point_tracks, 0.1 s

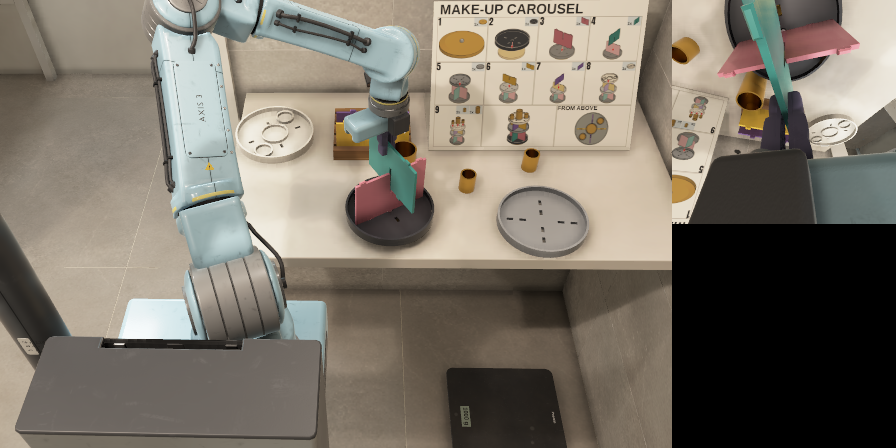R 92 -139 1224, 3 67 75, -87 38 -30, 4. Camera 996, -3 -66 -75
0: (388.2, 90.5, 1.135)
1: (392.3, 142.7, 1.228)
2: (380.8, 147.4, 1.221)

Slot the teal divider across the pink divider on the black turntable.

0: (387.7, 102.1, 1.153)
1: (390.9, 153.1, 1.245)
2: (381.5, 156.9, 1.239)
